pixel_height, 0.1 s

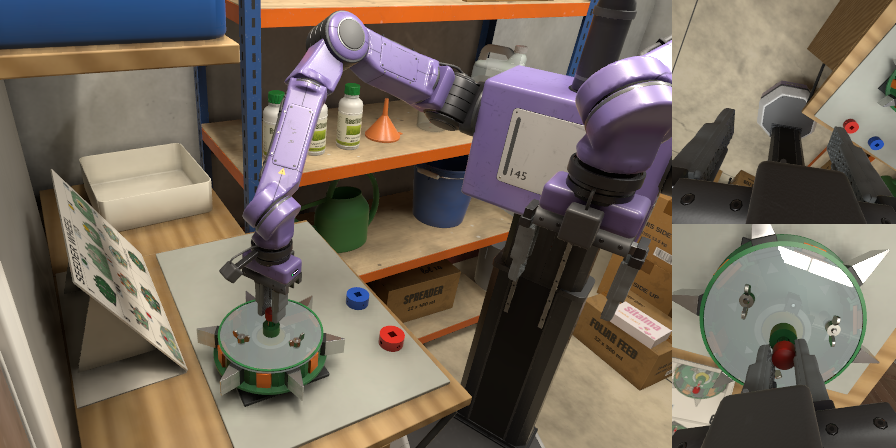R -75 632 722, 0 100 0, 85 0 -52, 23. L 282 348 466, 0 100 0, -79 0 61, 94. Base. Camera 770, 4 52 85, 100 -7 0

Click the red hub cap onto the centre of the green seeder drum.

R270311135500500500478 L562284422 B500500500
